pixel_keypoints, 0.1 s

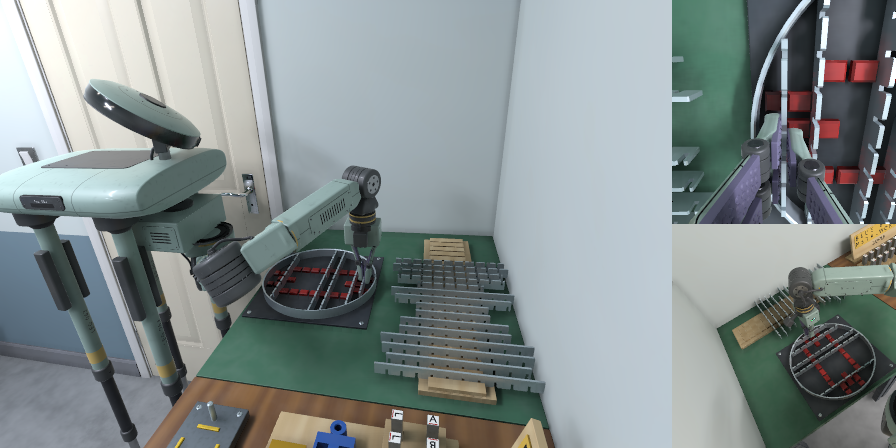R 73 127 969, 6 91 41, -97 -4 23, 3. Base. Camera 1444, -7 -91 -41

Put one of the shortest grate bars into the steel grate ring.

R526514504531577505525577503 B500500500
